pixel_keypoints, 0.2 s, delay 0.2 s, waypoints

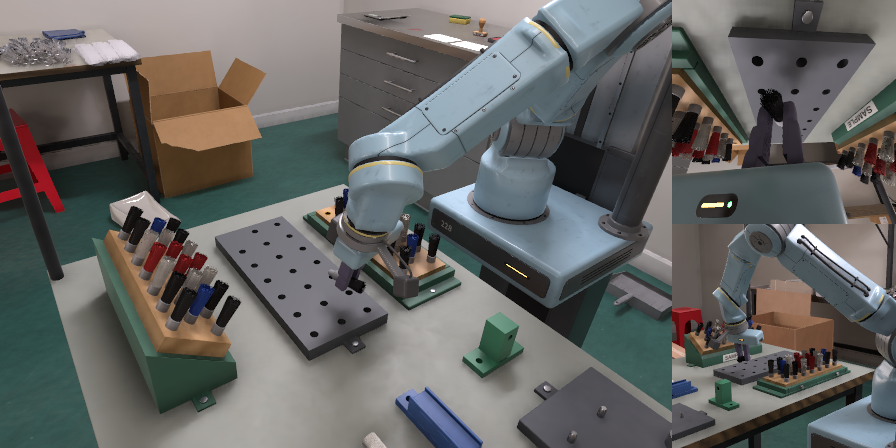R 13 79 692, -23 72 65, -64 39 -66, 13. Base. Camera 1307, 3 -85 -53

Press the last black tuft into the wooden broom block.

R505391545508502511500511523 B500500500
